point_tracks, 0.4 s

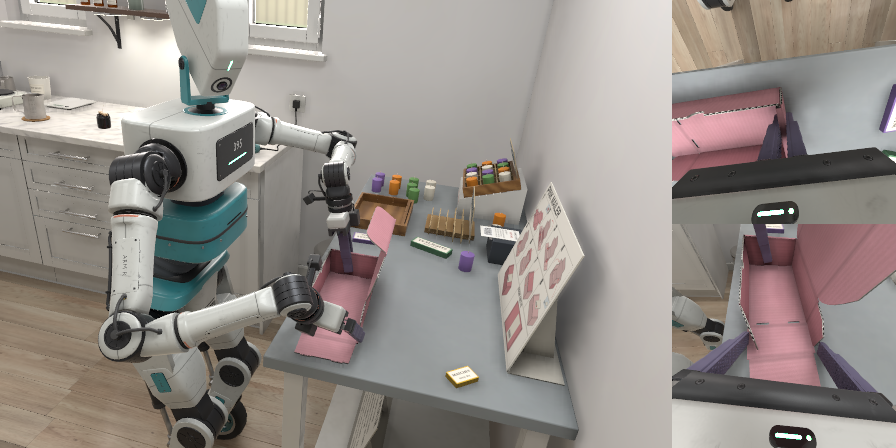R -10 225 1097, 26 39 89, 90 25 -37, 128. L 35 113 1338, 14 92 38, 22 -40 89, 9. Base. Camera 1554, 7 -90 -42
0: (314.6, 312.4, 0.991)
1: (301.3, 314.3, 1.124)
2: (361.1, 335.7, 1.070)
10: (342.0, 224.2, 1.293)
11: (349.0, 262.4, 1.351)
12: (346.9, 267.4, 1.325)
base: (0.000, 0.000, 0.000)

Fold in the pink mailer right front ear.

0: (321.7, 309.3, 1.002)
1: (308.9, 316.0, 1.121)
2: (349.2, 324.1, 1.104)
10: (342.0, 224.2, 1.293)
11: (348.7, 262.8, 1.349)
12: (346.8, 267.1, 1.328)
